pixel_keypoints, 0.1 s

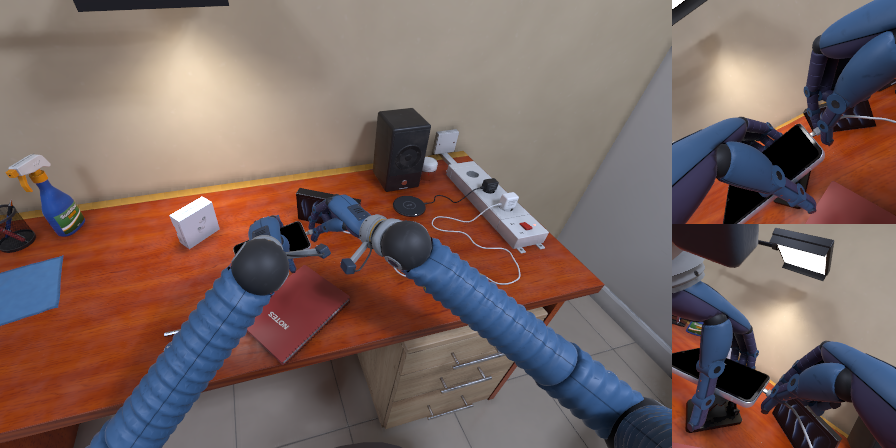R -47 13 772, -59 30 75, -36 -93 9, 3, tips 18 26 145, 15 50 143, 7 37 66, -9 36 59. L -111 60 772, 14 39 91, 38 83 -41, 65, tips 14 -1 146, 23 -85 142, 5 -77 143, -11 -80 137. Camera 668, 1 -75 -66

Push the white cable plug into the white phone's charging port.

R510482497479513499476503498t499506500i501490496m500500499r500500500 L432509499454559503444519495t502475502i498526496m500503500r501505499
